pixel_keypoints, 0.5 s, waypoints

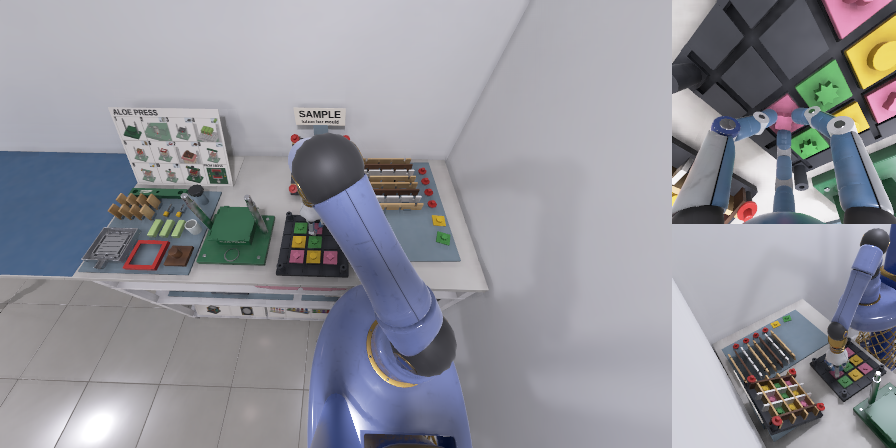R -74 8 825, 0 54 84, -94 29 -19, 20, tips 0 -18 146, 17 9 146, -15 9 147. Base. Head 1 57. Camera 735, 0 -54 -84

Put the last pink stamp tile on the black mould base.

R476472500485498501473505499t500494500i504502500m495503500 B500500500 E496498
